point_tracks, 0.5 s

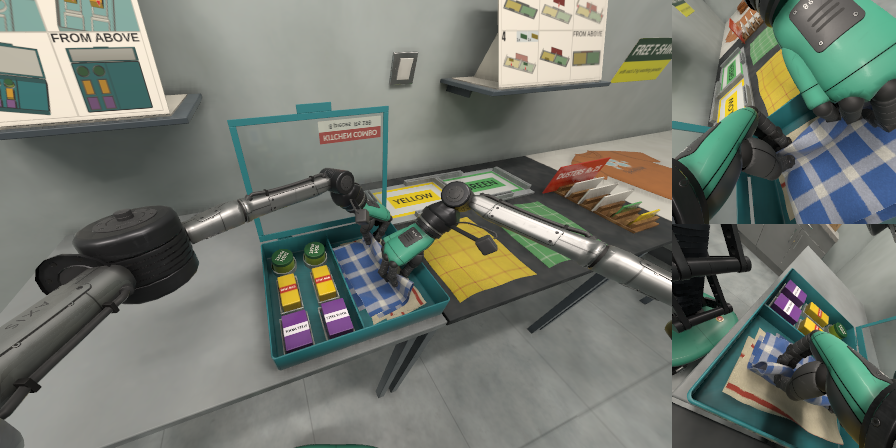R 142 127 523, 0 75 66, -95 21 -24, 0, tips 16 40 123, 24 55 126, 7 55 125, -10 43 56, -22 42 51. L 103 43 613, 0 76 65, -95 21 -24, 0, tips 14 -33 125, 24 -48 125, 3 -48 125, -10 -43 56, -22 -42 51. Base. Head 0 33. Camera 489, 0 -75 -66
0: (406.6, 241.5, 0.444)
1: (399.7, 276.3, 0.525)
2: (392.0, 278.7, 0.520)
3: (0.016, 0.040, 0.123)
4: (0.024, 0.055, 0.126)
5: (0.007, 0.055, 0.125)
6: (-0.010, 0.043, 0.056)
7: (-0.022, 0.042, 0.051)
10: (378.2, 203.2, 0.535)
11: (369.3, 239.7, 0.611)
12: (376.1, 238.0, 0.616)
13: (0.014, -0.033, 0.125)
14: (0.024, -0.048, 0.125)
15: (0.003, -0.048, 0.125)
16: (-0.010, -0.043, 0.056)
17: (-0.022, -0.042, 0.051)
base: (0.000, 0.000, 0.000)
head: (0.002, 0.575)

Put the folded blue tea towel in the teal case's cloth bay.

0: (411.3, 245.1, 0.457)
1: (403.8, 278.4, 0.539)
2: (396.5, 280.7, 0.534)
3: (0.017, 0.057, 0.116)
4: (0.021, 0.045, 0.121)
5: (0.005, 0.046, 0.120)
10: (382.6, 207.3, 0.548)
11: (373.4, 242.4, 0.625)
12: (380.0, 240.7, 0.630)
13: (0.017, -0.057, 0.116)
14: (0.020, -0.037, 0.120)
15: (0.005, -0.039, 0.120)
17: (-0.021, -0.041, 0.051)
